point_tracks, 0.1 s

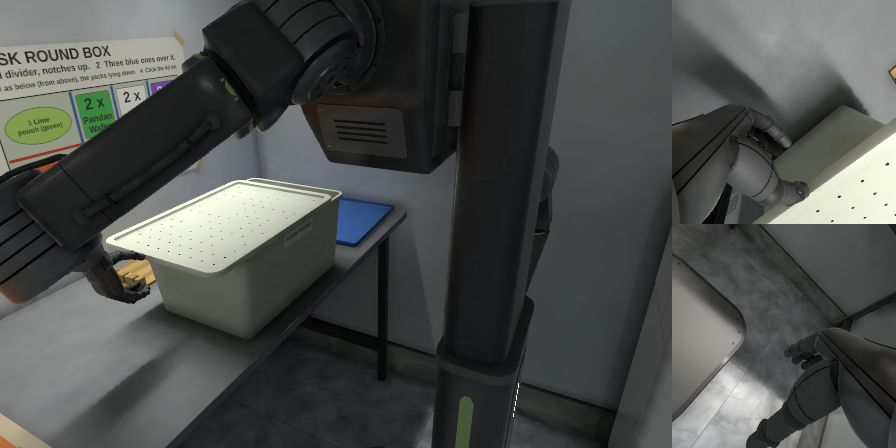R 315 324 1077, 21 93 30, -85 2 53, 81, tips 13 -10 103, 18 89 104, 3 90 105, -11 90 102, -24 88 86. L -364 87 836, 47 -7 88, 12 -98 -14, 40, tips 13 -13 105, 18 -65 105, 3 -66 105, -11 -66 102, -23 -67 92. Base. Camera 1317, -3 -91 -41
0: (461.5, 315.9, 1.041)
1: (489.9, 362.9, 1.050)
2: (447.3, 357.0, 1.104)
3: (0.013, -0.010, 0.103)
4: (0.018, 0.089, 0.104)
5: (0.003, 0.090, 0.105)
6: (-0.011, 0.090, 0.102)
7: (-0.024, 0.088, 0.086)
10: (73.6, 282.4, 0.731)
11: (138.1, 254.7, 0.832)
12: (136.2, 286.2, 0.841)
13: (0.013, -0.013, 0.105)
14: (0.018, -0.065, 0.105)
15: (0.003, -0.066, 0.105)
16: (-0.011, -0.066, 0.102)
17: (-0.023, -0.067, 0.092)
base: (0.000, 0.000, 0.000)

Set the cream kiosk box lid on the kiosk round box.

10: (80.2, 274.7, 0.723)
11: (145.3, 259.8, 0.831)
12: (138.2, 292.1, 0.829)
14: (0.018, -0.066, 0.105)
17: (-0.024, -0.068, 0.092)
